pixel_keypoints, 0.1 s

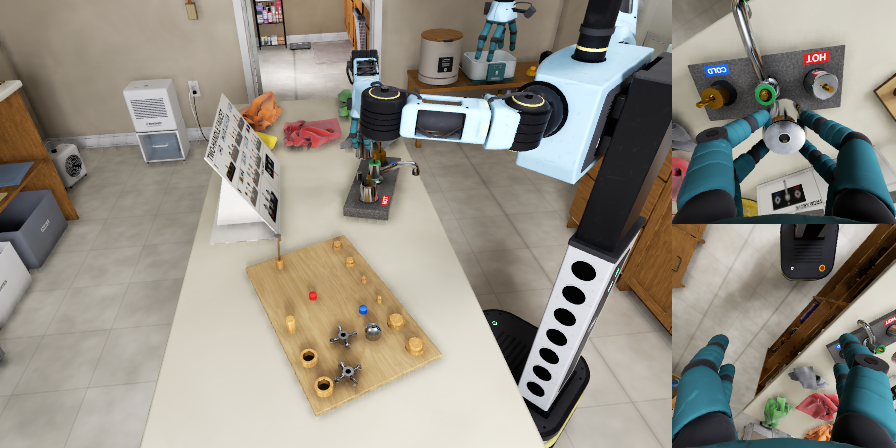R 465 -506 1295, 4 80 60, -70 45 -55, 112, tips 19 -66 131, 19 66 131, -19 66 131, -19 -66 131. L 82 -238 1278, 4 80 60, -35 57 -74, 30, tips 19 24 130, 19 -23 131, -19 -23 131, -19 23 130. Base. Camera 767, -4 -80 -61

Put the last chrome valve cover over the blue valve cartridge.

R665173500 L537294538535357541539350531t499490497i500516495m500516495r500486495 B500500500
